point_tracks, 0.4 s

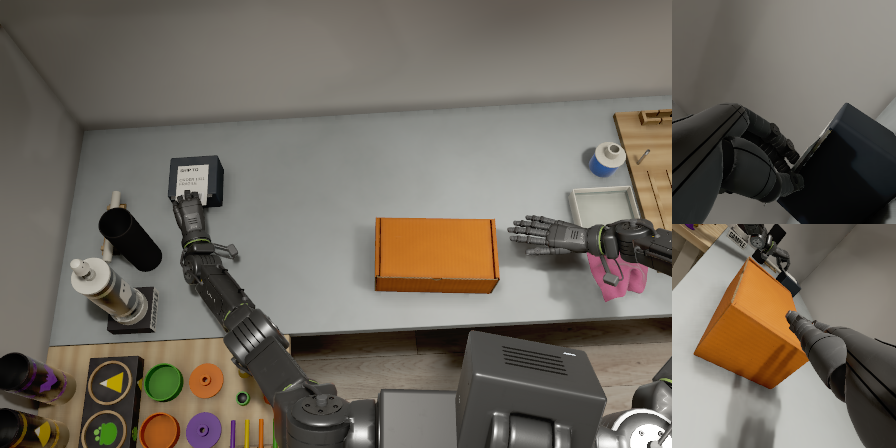R 453 61 1303, -22 32 92, -91 -40 -8, 25, tips 47 87 63, 23 121 81, 4 129 85, -15 122 82, -34 103 71. L -348 -56 1425, -34 -38 86, 6 90 42, 5, tips 13 -29 105, 20 -48 105, 5 -45 106, -8 -34 56, -18 -33 51. Base. Camera 2113, -5 -42 -91
0: (573.4, 234.1, 1.192)
1: (550.3, 254.8, 1.304)
2: (532.2, 246.7, 1.301)
3: (0.047, 0.087, 0.063)
4: (0.023, 0.121, 0.081)
5: (0.004, 0.129, 0.085)
6: (-0.015, 0.122, 0.082)
7: (-0.034, 0.103, 0.071)
10: (197.2, 218.2, 1.322)
11: (190.8, 204.4, 1.430)
12: (189.1, 194.8, 1.419)
13: (0.013, -0.029, 0.105)
14: (0.020, -0.048, 0.105)
15: (0.005, -0.045, 0.106)
16: (-0.008, -0.034, 0.056)
17: (-0.018, -0.033, 0.051)
base: (0.000, 0.000, 0.000)

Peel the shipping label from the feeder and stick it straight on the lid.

0: (573.0, 233.8, 1.193)
1: (550.0, 254.6, 1.305)
2: (532.0, 246.5, 1.302)
3: (0.047, 0.087, 0.062)
4: (0.022, 0.121, 0.081)
5: (0.004, 0.128, 0.086)
6: (-0.015, 0.122, 0.081)
7: (-0.033, 0.104, 0.071)
10: (197.3, 218.0, 1.323)
11: (190.8, 203.4, 1.431)
12: (189.4, 195.8, 1.422)
13: (0.014, -0.037, 0.102)
14: (0.019, -0.041, 0.104)
15: (0.005, -0.041, 0.103)
16: (-0.008, -0.034, 0.052)
17: (-0.017, -0.033, 0.047)
